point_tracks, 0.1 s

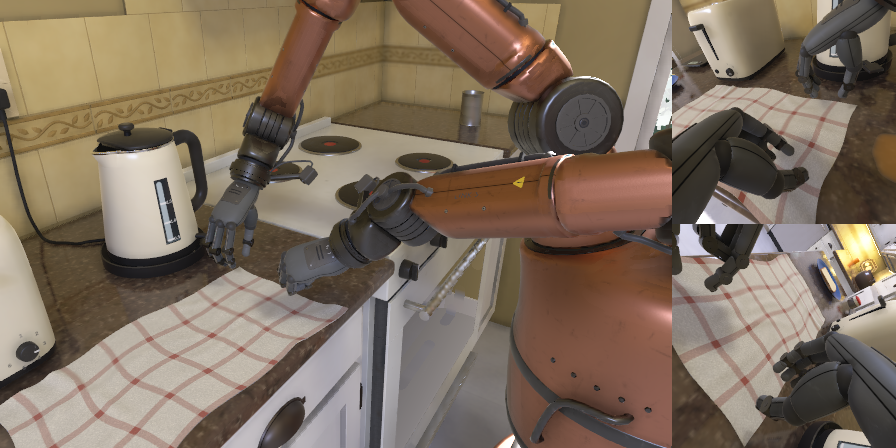R -156 50 782, -6 89 45, -46 37 -80, 28, tips 13 19 105, 18 59 105, 3 60 105, -10 60 102. L -53 80 720, -17 50 85, 96 -13 27, 9, tips 12 -24 104, 13 -54 105, 5 -37 63, -8 -34 55. Camera 1353, 0 -90 -43
0: (234.4, 184.3, 0.729)
1: (246.0, 248.2, 0.801)
2: (227.2, 261.0, 0.763)
3: (0.013, 0.019, 0.105)
4: (0.018, 0.059, 0.105)
5: (0.003, 0.060, 0.105)
6: (-0.010, 0.060, 0.102)
10: (309.1, 238.8, 0.618)
11: (308.5, 276.3, 0.724)
12: (289.3, 279.4, 0.716)
13: (0.012, -0.024, 0.104)
14: (0.013, -0.054, 0.105)
15: (0.005, -0.037, 0.063)
16: (-0.008, -0.034, 0.055)

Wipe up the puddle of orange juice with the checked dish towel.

0: (235.2, 201.0, 0.739)
1: (246.7, 262.5, 0.812)
2: (228.1, 275.9, 0.774)
3: (0.013, 0.019, 0.104)
6: (-0.010, 0.061, 0.102)
10: (310.5, 256.9, 0.626)
11: (309.8, 291.3, 0.732)
12: (290.8, 294.6, 0.724)
13: (0.012, -0.024, 0.105)
14: (0.012, -0.054, 0.105)
